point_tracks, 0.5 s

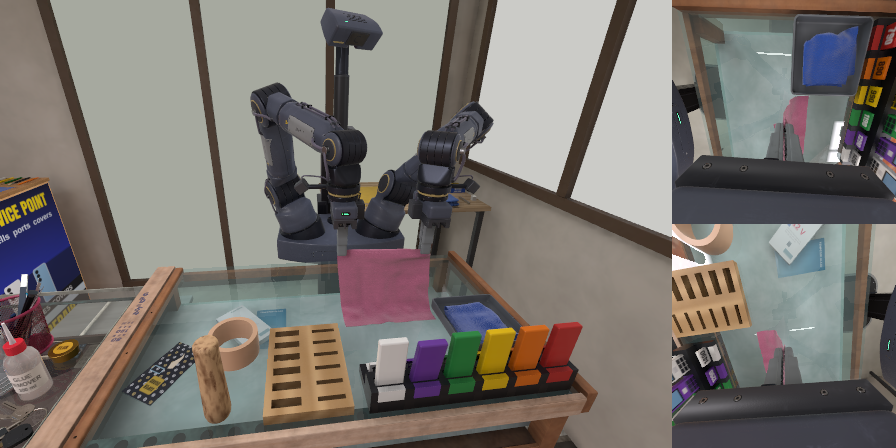R 13 56 696, -2 92 40, -8 -40 91, 2. L 203 54 710, -2 92 40, 8 40 -91, 2. Base. Camera 1405, 2 -92 -40
0: (342.1, 197.2, 0.648)
1: (341.2, 250.4, 0.686)
2: (340.3, 245.7, 0.706)
10: (431.1, 196.8, 0.662)
11: (425.3, 248.9, 0.700)
12: (422.0, 244.3, 0.721)
base: (0.000, 0.000, 0.000)

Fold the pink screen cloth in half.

0: (339.5, 206.8, 0.708)
1: (338.7, 255.4, 0.745)
2: (337.9, 250.6, 0.767)
10: (421.0, 206.1, 0.722)
11: (416.3, 253.8, 0.760)
12: (413.2, 249.0, 0.782)
